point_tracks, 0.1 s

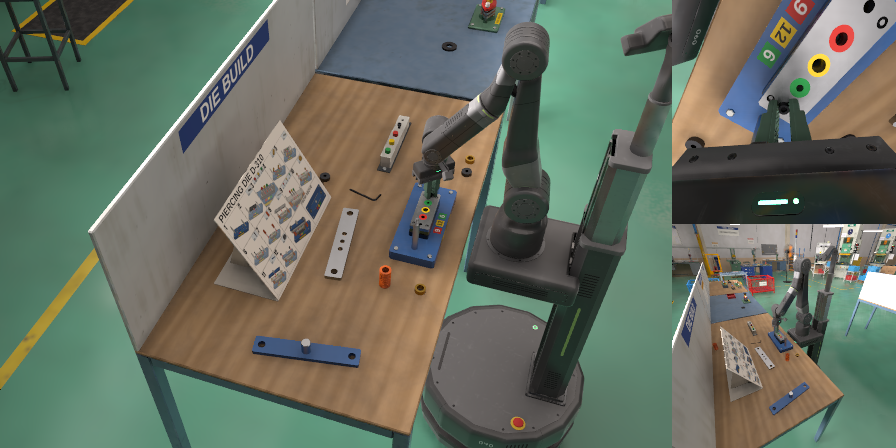R 276 -89 2045, 1 69 72, -92 29 -26, 12. Base. Camera 1493, -2 -70 -72
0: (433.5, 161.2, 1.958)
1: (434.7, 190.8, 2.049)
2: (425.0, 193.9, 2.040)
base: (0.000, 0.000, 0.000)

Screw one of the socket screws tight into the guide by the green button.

0: (433.5, 161.2, 1.958)
1: (436.2, 190.4, 2.050)
2: (422.9, 194.5, 2.039)
